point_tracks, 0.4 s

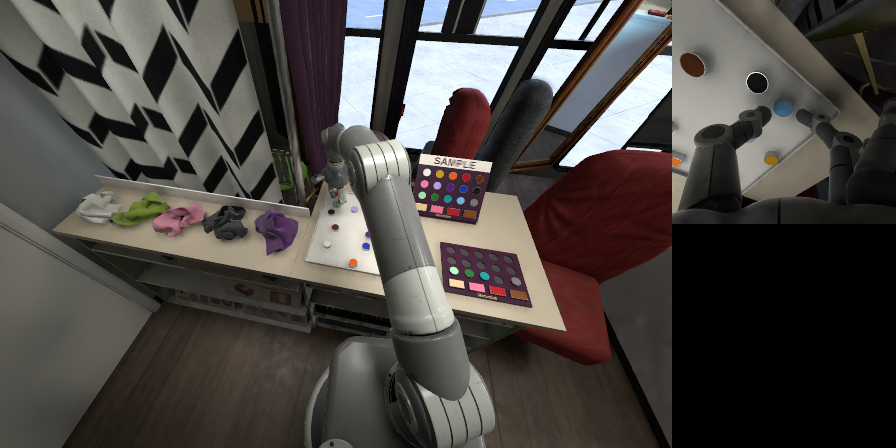R -1 -108 1013, 0 61 79, -42 -72 55, 33, tips 0 -29 176, 30 125 157, 0 27 178, -30 125 157. Base. Camera 772, 0 -62 -78
0: (334.9, 175.3, 0.917)
1: (337.4, 201.5, 0.998)
2: (332.1, 193.1, 1.027)
3: (0.000, -0.029, 0.176)
4: (0.030, 0.125, 0.157)
5: (0.000, 0.027, 0.178)
6: (-0.030, 0.125, 0.157)
base: (0.000, 0.000, 0.000)

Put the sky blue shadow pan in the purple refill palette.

0: (334.8, 179.1, 0.932)
1: (337.4, 204.6, 1.012)
2: (332.1, 196.2, 1.042)
3: (0.000, -0.030, 0.176)
